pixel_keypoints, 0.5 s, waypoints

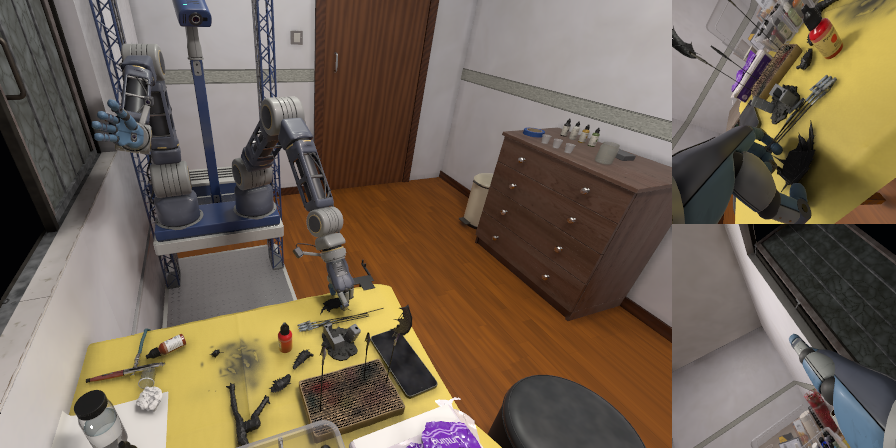R -356 -182 676, 91 14 -39, -41 9 -91, 24, tips 47 87 62, 22 118 84, 4 129 86, -15 122 81. L 6 206 938, 0 84 54, -43 -49 76, 29, tips 13 -11 91, 13 -68 92, 5 -37 62, -8 -34 55. Camera 1393, 4 -85 -52

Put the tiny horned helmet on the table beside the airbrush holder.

R273353500325359504301353496t500500500i500502497m500500500r500499500 L482541427481587441491608432t499500500i500500500m500499499r500500500
